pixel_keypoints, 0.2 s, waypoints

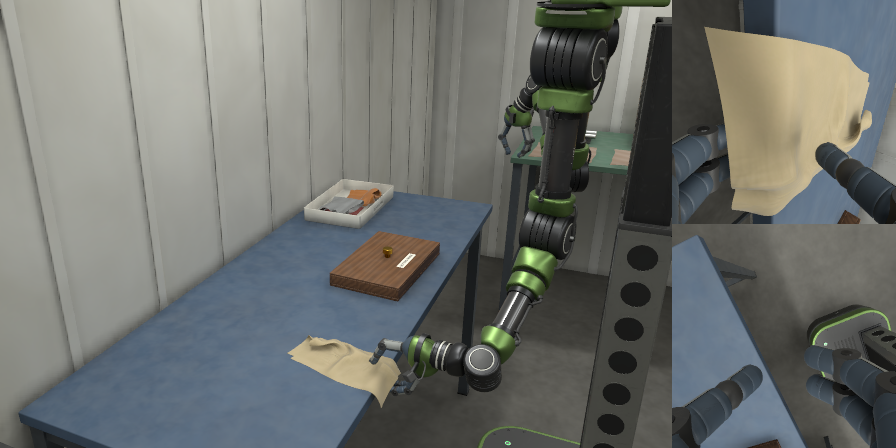R 593 -241 2066, 2 93 37, 74 23 -63, 30, tips 0 -24 146, 12 23 147, -12 23 147. L 104 326 1378, -67 44 60, -55 -84 -1, 48, tips 0 31 144, 12 -34 146, -12 -33 146. Base. Camera 1690, -1 -93 -38

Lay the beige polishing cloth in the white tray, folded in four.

R680337500669388501684392498t500500500i500500500m500500500 L588692499540700499554734499t500498500i500503500m500504500 B500500500
